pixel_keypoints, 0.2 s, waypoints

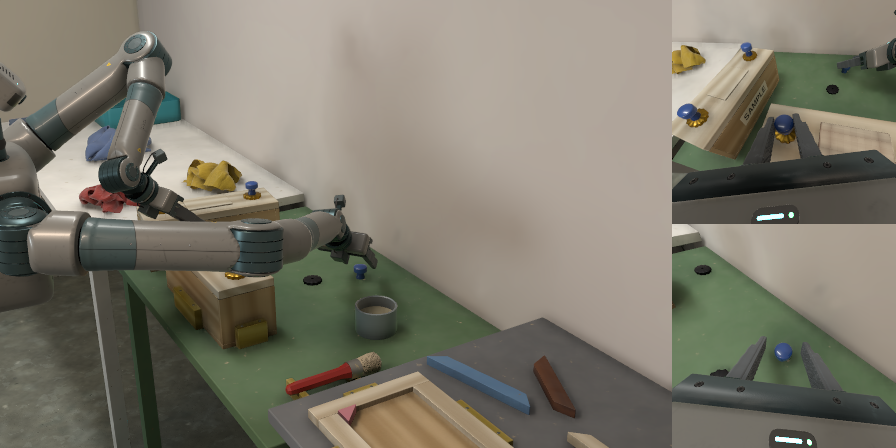R 60 93 2080, 31 35 88, 92 14 -37, 65. L -343 -5 1989, 49 39 78, 77 23 -60, 33. Base. Camera 912, -2 -93 -37

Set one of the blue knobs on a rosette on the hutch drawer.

R509540504508558504539567504 L326466500361498505356496495 B500500500
